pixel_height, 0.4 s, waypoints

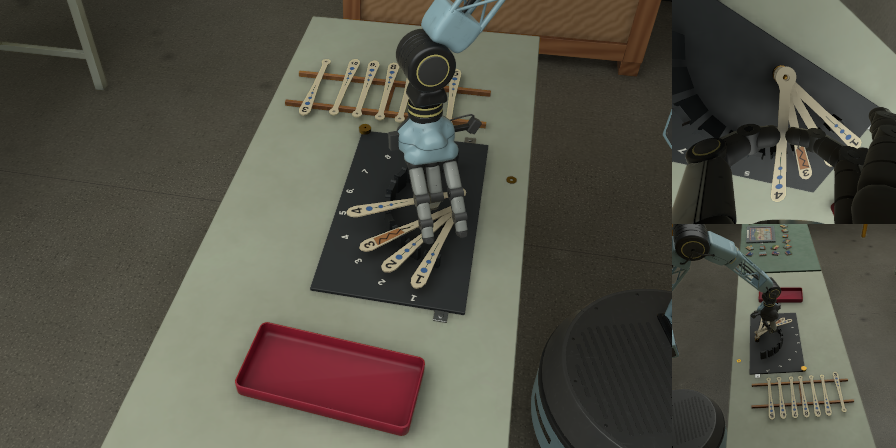R 133 943 990, 4 99 -14, 21 -15 -97, 5, tips 0 -17 158, 30 113 166, 0 12 160, -30 114 166. Camera 1008, -2 71 70, 100 4 0

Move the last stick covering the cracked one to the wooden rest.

R424195072500500500495t500504498i500487508m500492496r500490507
